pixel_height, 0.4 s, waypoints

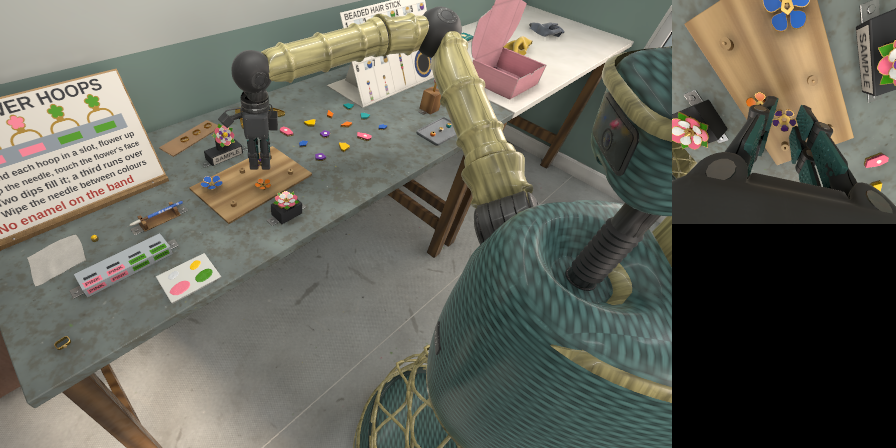R -151 628 816, 0 100 1, -9 -1 100, 28. Base. Camera 706, 5 72 69, 100 -7 0

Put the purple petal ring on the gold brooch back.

R261185081499490499497 B500500500
